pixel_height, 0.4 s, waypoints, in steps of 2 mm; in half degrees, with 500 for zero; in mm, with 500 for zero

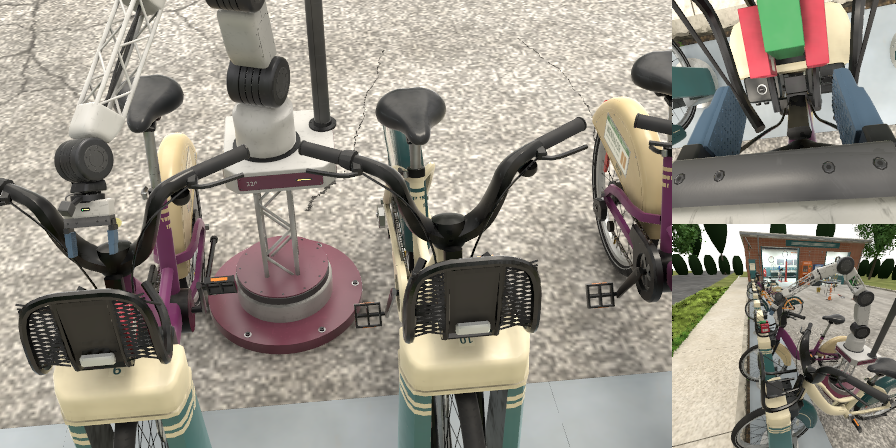R -575 1193 1400, 4 82 -57, -100 0 -6, 74. Camera 2256, -3 63 77, 100 5 0

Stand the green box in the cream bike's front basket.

R095260516500500500500
